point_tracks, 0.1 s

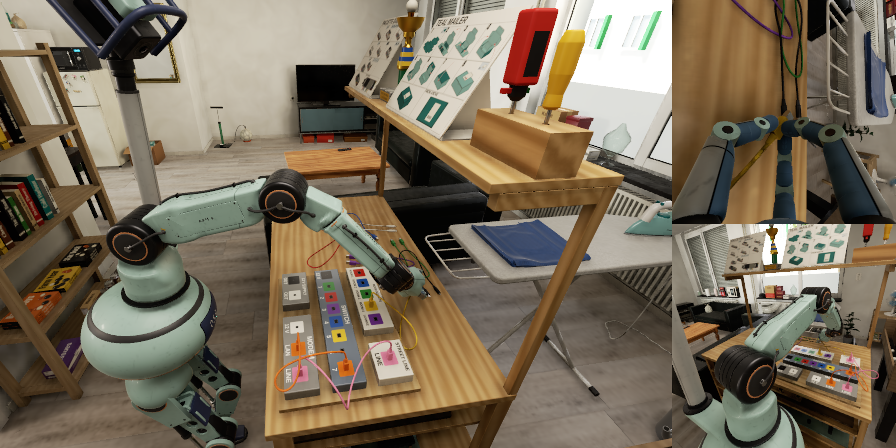R 265 201 1033, 46 27 85, 89 -18 -42, 8, tips 0 -16 146, 5 3 142, -12 8 145. Base. Camera 1580, 0 -87 -50
0: (406.1, 280.1, 0.931)
1: (411.7, 284.7, 1.039)
2: (420.2, 283.8, 1.027)
3: (0.000, -0.016, 0.146)
4: (0.005, 0.003, 0.142)
5: (-0.012, 0.008, 0.145)
base: (0.000, 0.000, 0.000)

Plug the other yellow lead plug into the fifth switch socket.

0: (404.4, 271.3, 0.905)
1: (411.0, 277.3, 1.011)
2: (417.3, 276.7, 1.003)
3: (0.000, -0.005, 0.140)
4: (0.001, 0.001, 0.139)
5: (-0.004, -0.003, 0.139)
